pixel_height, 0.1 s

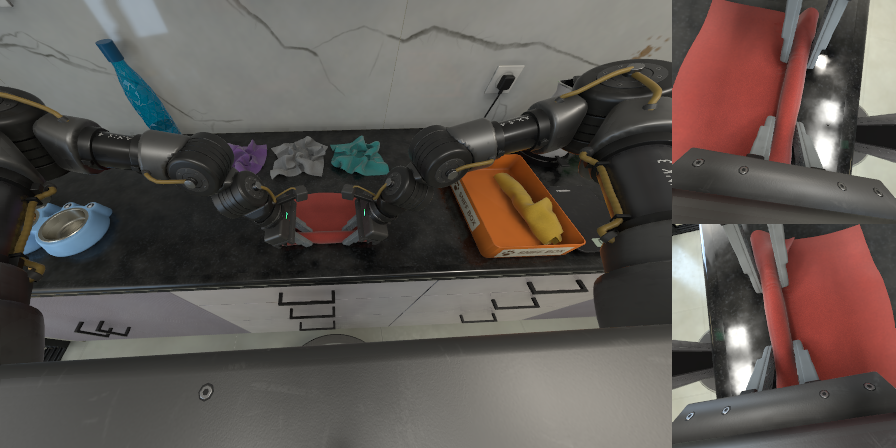R 30 497 300, -50 86 4, -5 -7 100, 26. L -75 498 296, 50 86 8, 5 6 -100, 26. Base. Head -3 56. Camera 517, 0 83 56, 100 0 0

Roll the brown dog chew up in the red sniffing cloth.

R346233023490499500496 L306234024491499501496 B500500500
